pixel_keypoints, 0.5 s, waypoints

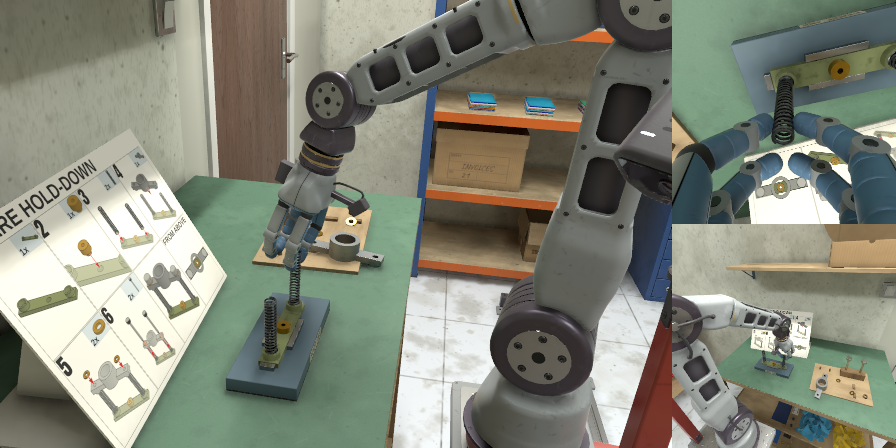R -76 44 892, -33 84 42, -35 31 -89, 13, tips 18 -15 147, 18 15 147, -18 11 145, -18 -9 146. Base. Camera 533, 3 -91 -42

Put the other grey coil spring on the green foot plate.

R470449478450544484445552498t500504499i500496499m500502500r500499500 B500500500
